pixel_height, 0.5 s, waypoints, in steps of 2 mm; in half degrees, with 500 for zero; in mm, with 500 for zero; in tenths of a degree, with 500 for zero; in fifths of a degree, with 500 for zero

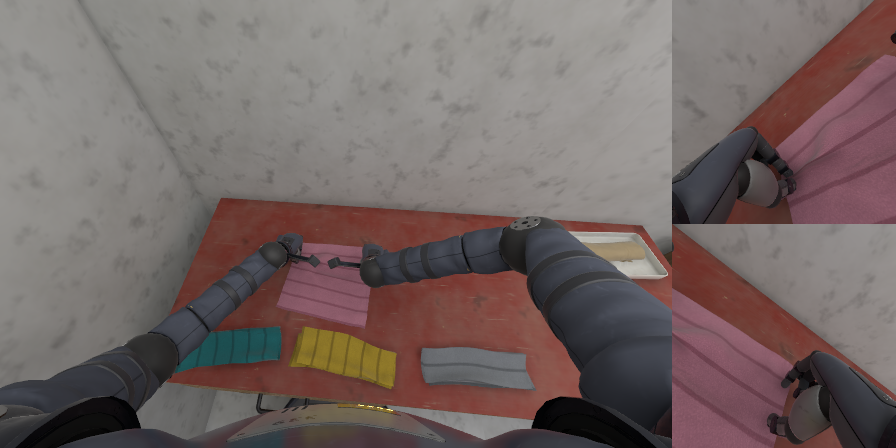R 96 769 387, 1 100 2, 17 -2 98, 24, tips 15 20 125, 15 73 125, 6 44 74, -10 41 66, -22 40 59. L -125 780 428, 0 100 2, -18 2 -98, 0, tips 15 -35 125, 17 -49 125, 7 -45 63, -10 -43 56, -22 -42 51. Base. Head 0 54. Camera 1596, 0 81 58, 100 0 0

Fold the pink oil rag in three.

R365266411500500500500t500500500i500500500m500500500r500500500l500500500 L297257406t503474490i505525488m500500500r500500500l500500500 B500500500 E499500
